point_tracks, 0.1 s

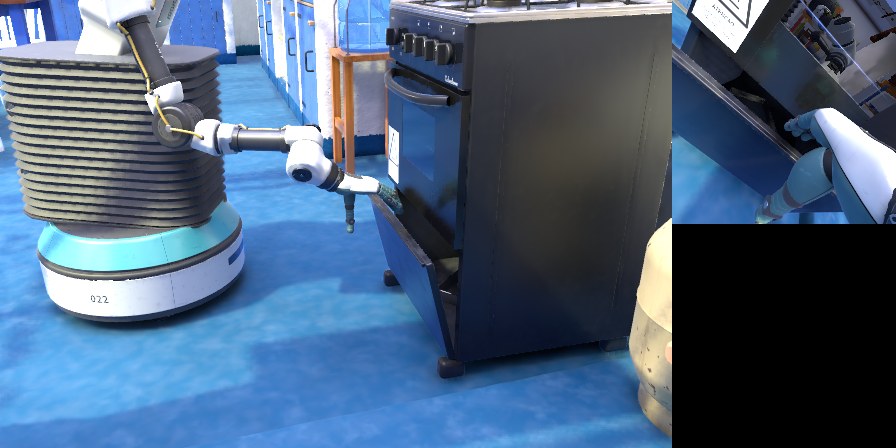R 86 -14 1426, 33 85 41, 90 -42 15, 96, tips 15 -12 123, 21 106 124, 4 106 125, -13 107 122, -28 104 102. Camera 866, -3 -92 -39
0: (355.5, 171.1, 1.377)
1: (349.6, 227.2, 1.417)
2: (393.7, 206.5, 1.435)
3: (0.015, -0.012, 0.123)
4: (0.021, 0.106, 0.124)
5: (0.004, 0.106, 0.125)
6: (-0.013, 0.107, 0.122)
7: (-0.028, 0.104, 0.102)

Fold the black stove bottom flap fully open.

0: (365.6, 178.6, 1.390)
1: (358.9, 233.9, 1.429)
2: (402.7, 213.6, 1.447)
